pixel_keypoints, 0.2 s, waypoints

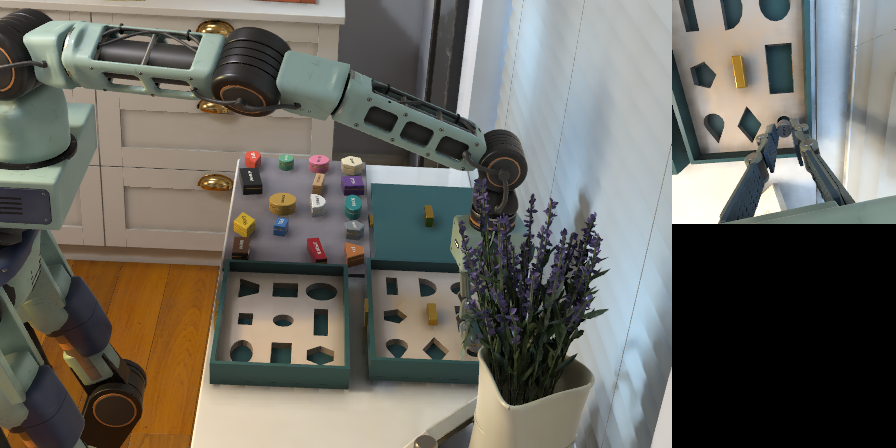R 208 155 1630, -4 86 51, 98 -6 19, 21. Base. Camera 1015, 5 -86 -51

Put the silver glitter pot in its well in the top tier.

R649557503627660503651658502
